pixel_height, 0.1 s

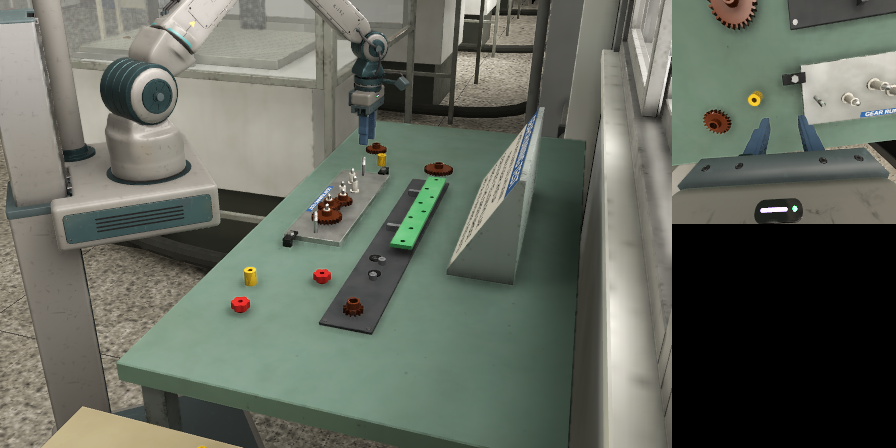R 75 543 1632, -1 100 0, -37 -1 -93, 40. Base. Camera 632, 0 43 90, 100 0 0

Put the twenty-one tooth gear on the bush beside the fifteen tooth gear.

R371129088500498499500 B500500500
